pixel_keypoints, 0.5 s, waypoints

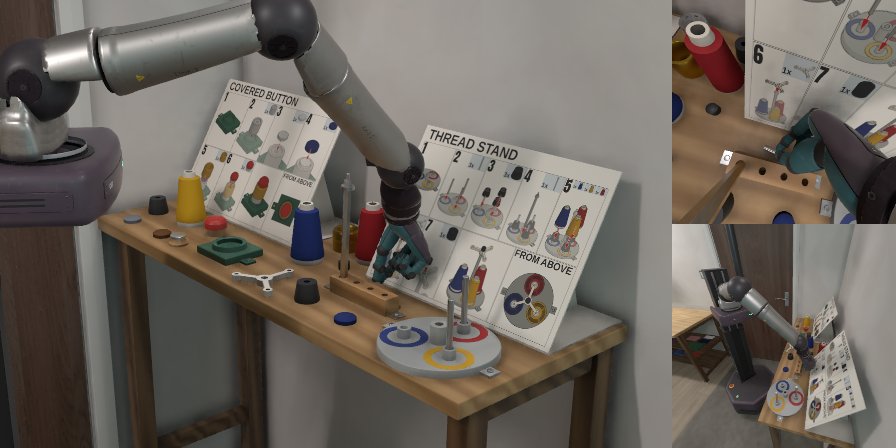R 79 91 1711, -51 80 32, 77 25 59, 0, tips 15 40 124, 17 52 126, 7 43 68, -10 41 61, -21 40 55. Base. Camera 674, 0 -95 -32

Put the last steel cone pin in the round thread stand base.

R581509502541589503549593503t500503499i500497499m500500500r500500500l501500500 B500500500
